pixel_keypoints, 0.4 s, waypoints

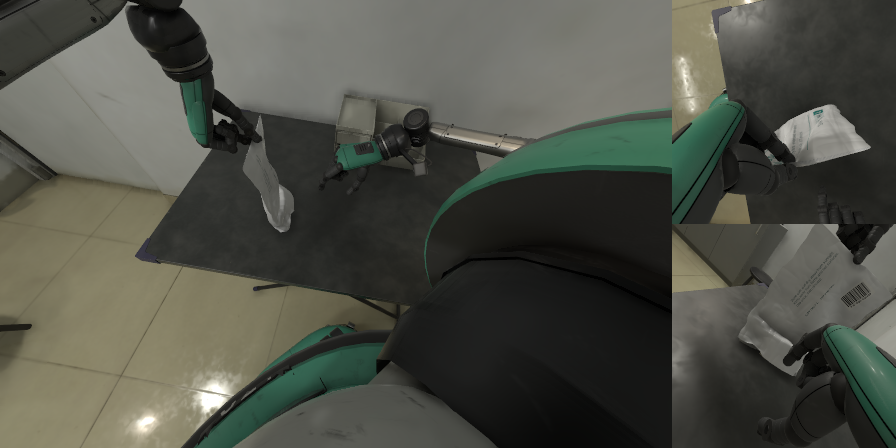R 2 -89 560, -41 55 73, -89 -8 -44, 42, tips 15 8 124, 15 86 125, 7 44 74, -10 40 66, -22 39 60. L -157 -158 417, 59 19 79, 71 -58 -40, 0, tips 13 -40 125, 16 -53 126, 6 -45 63, -10 -43 56, -22 -42 51. Camera 1275, 8 -54 -84

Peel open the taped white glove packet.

R523389500511448503486443497t500500499i500500500m500500500r500500500l500500499 L353296473429356481423368481t503482493i503516494m500500500r500500500l500500500
